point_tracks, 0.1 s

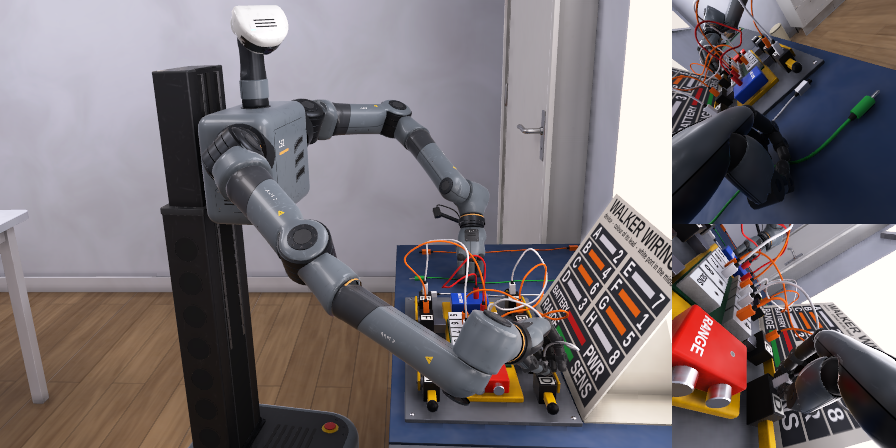R 349 243 1058, 55 73 39, 37 -64 67, 0, tips 14 46 121, 25 64 126, 6 54 124, -13 51 121. L 322 145 1570, 5 95 29, 16 -30 94, 0, tips 17 -38 108, 24 -50 109, 6 -44 72, -13 -40 64. Base. Camera 623, -5 -95 -30
0: (510.9, 319.9, 1.010)
1: (541.8, 372.7, 1.051)
2: (543.6, 363.2, 1.064)
3: (0.014, 0.046, 0.121)
4: (0.025, 0.064, 0.126)
5: (0.006, 0.054, 0.124)
6: (-0.013, 0.051, 0.121)
10: (464.7, 235.5, 1.534)
11: (464.2, 279.7, 1.579)
12: (464.5, 282.8, 1.560)
13: (0.017, -0.038, 0.108)
14: (0.024, -0.050, 0.109)
15: (0.006, -0.044, 0.072)
16: (-0.013, -0.040, 0.064)
base: (0.000, 0.000, 0.000)

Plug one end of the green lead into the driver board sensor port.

0: (511.2, 326.3, 1.013)
1: (541.2, 379.5, 1.053)
2: (543.1, 370.0, 1.066)
3: (0.021, 0.070, 0.108)
4: (0.023, 0.039, 0.117)
5: (0.006, 0.046, 0.120)
10: (465.3, 236.6, 1.534)
11: (464.7, 280.7, 1.579)
12: (465.0, 283.8, 1.559)
13: (0.019, -0.049, 0.102)
14: (0.023, -0.039, 0.102)
15: (0.006, -0.044, 0.069)
16: (-0.013, -0.040, 0.062)
